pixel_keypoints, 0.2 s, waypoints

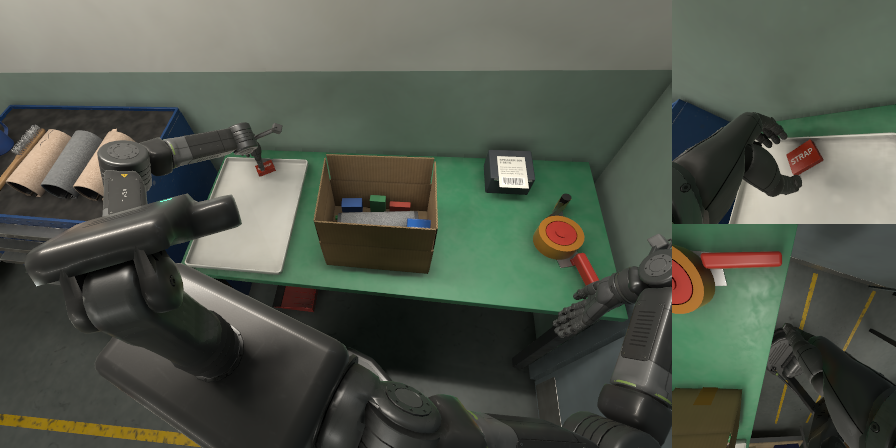R 455 137 791, -73 -10 68, 37 77 51, 27, tips 56 104 75, 26 141 100, 4 150 106, -18 145 98, -40 123 85. L -256 -213 1214, 12 52 84, 37 76 -53, 60, tips 15 -9 124, 21 -84 125, 4 -84 125, -13 -85 122, -28 -87 109. Base. Camera 945, -12 -53 -84

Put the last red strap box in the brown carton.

R778614500708580498710605502i500503496m500503496r500500500l500499500 L411367509426417510421396506t500495500i500505500m500505500r500505500l500505500 B500500500
